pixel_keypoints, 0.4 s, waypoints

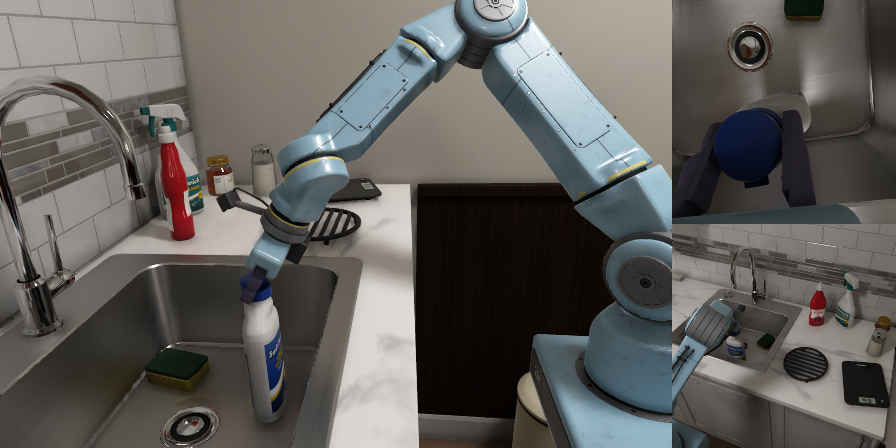R -118 82 725, -45 81 38, 11 -37 92, 42. Base. Camera 553, -4 -94 -35

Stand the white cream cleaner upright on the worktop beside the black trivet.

R446318417405443425416427418 B500500500
